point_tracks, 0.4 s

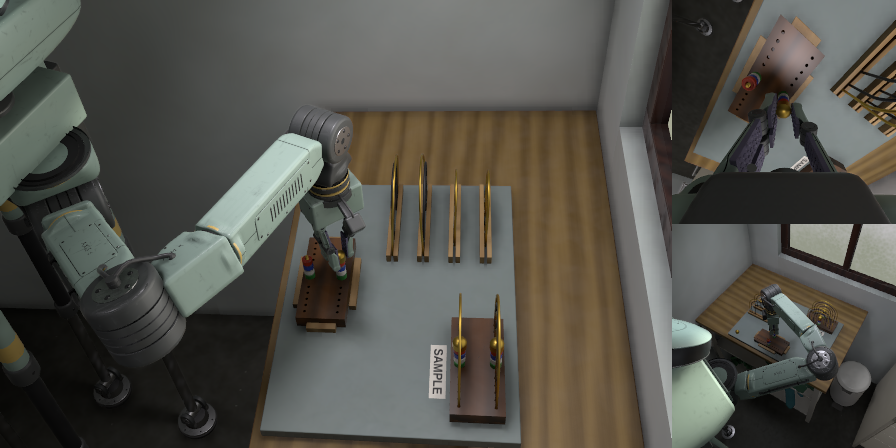R 4 42 1345, 10 67 73, 87 -42 26, 18. Base. Camera 1126, -10 -67 -74
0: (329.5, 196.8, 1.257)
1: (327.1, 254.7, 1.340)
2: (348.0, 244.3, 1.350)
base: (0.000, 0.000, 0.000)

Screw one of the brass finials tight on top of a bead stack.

0: (330.1, 197.1, 1.257)
1: (328.4, 250.2, 1.346)
2: (346.8, 248.6, 1.345)
